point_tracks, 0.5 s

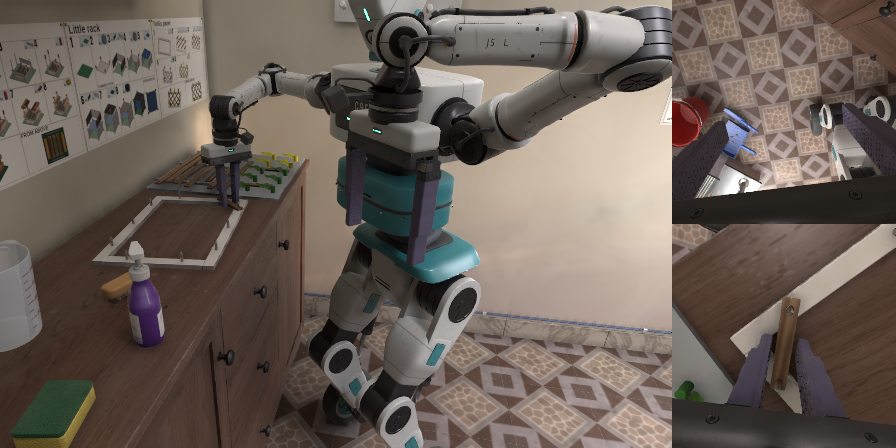R -299 -66 1317, -4 91 42, -72 27 -64, 27. L 66 15 668, -4 91 42, -56 -37 74, 128. Base. Camera 529, 4 -91 -42
0: (226.1, 158.5, 1.267)
1: (235.7, 197.7, 1.333)
2: (221.2, 201.6, 1.302)
10: (388.8, 151.8, 0.618)
11: (351.1, 215.0, 0.723)
12: (417.5, 255.1, 0.614)
base: (0.000, 0.000, 0.000)

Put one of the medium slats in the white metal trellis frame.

0: (225.5, 151.1, 1.260)
1: (234.6, 191.2, 1.324)
2: (221.3, 194.5, 1.297)
10: (388.8, 151.7, 0.618)
11: (351.1, 215.0, 0.723)
12: (417.5, 255.1, 0.613)
